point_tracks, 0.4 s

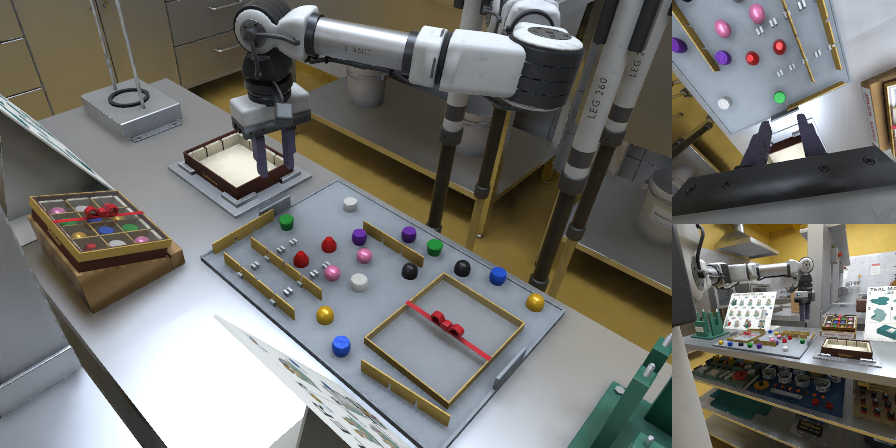R -97 -96 853, 0 77 64, -85 34 -41, 36. Camera 604, 1 -77 -63
0: (268.9, 94.9, 0.776)
1: (290.0, 158.5, 0.864)
2: (258.8, 168.7, 0.841)

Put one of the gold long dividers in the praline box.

0: (266.4, 146.3, 0.728)
1: (287.0, 206.7, 0.819)
2: (258.1, 222.7, 0.789)
